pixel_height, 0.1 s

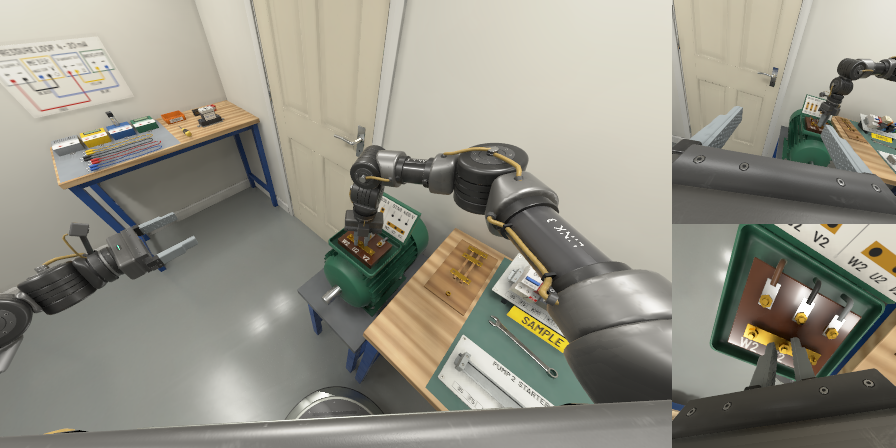R 83 586 459, 0 100 -1, 99 0 -11, 21. L -366 396 346, 68 7 73, 74 -4 -67, 110. Camera 659, 0 74 68, 100 0 0

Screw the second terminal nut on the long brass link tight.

R360241073501447500500 L179229262500500500500
